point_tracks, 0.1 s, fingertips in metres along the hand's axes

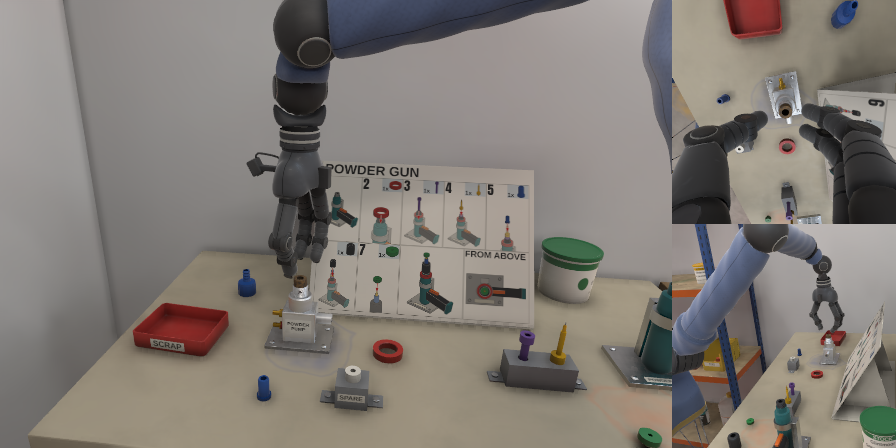R -60 52 750, -3 93 35, 36 -32 88, 43, tips 0 -33 176, 15 32 178, -15 32 178. Base. Camera 468, 3 -94 -35
0: (298.6, 183.9, 0.707)
1: (289.6, 262.9, 0.722)
2: (306.4, 248.1, 0.777)
3 thumb: (0.000, -0.033, 0.176)
4 index: (0.015, 0.032, 0.178)
5 middle: (-0.015, 0.032, 0.178)
base: (0.000, 0.000, 0.000)

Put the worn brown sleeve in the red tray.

0: (298.8, 193.1, 0.713)
1: (291.2, 270.0, 0.732)
2: (305.3, 257.1, 0.779)
3 thumb: (0.000, -0.028, 0.176)
4 index: (0.015, 0.027, 0.178)
5 middle: (-0.015, 0.027, 0.178)
